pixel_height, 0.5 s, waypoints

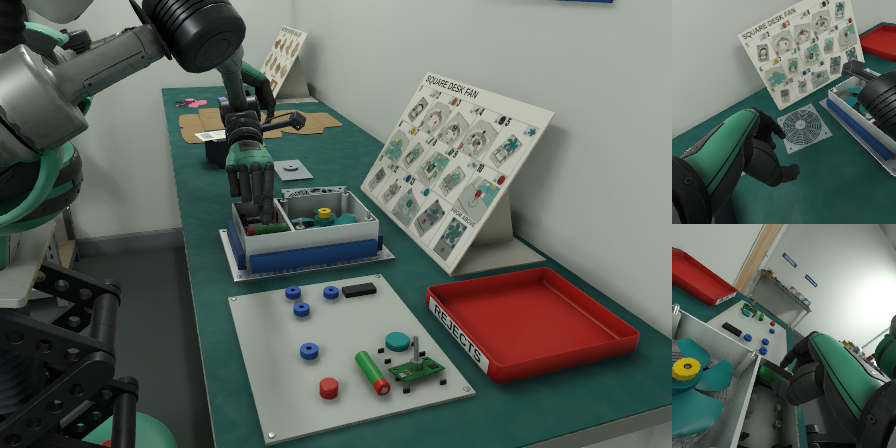R -110 351 794, 12 92 -38, 23 -40 -89, 11, tips 15 28 124, 15 66 126, 7 43 74, -10 40 66, -22 39 59. L -171 263 1101, 6 96 -29, -98 0 -21, 29, tips 15 -16 125, 15 -77 125, 6 -44 74, -10 -40 66, -21 -39 60. Base. Camera 433, 1 42 91, 100 -2 0

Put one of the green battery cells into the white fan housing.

R265214085509498503494t500504501i501494500m500500500r500500499l500500500 L252119170500499500501t500500500i500501500m500500500r500499499l501500500 B500500500
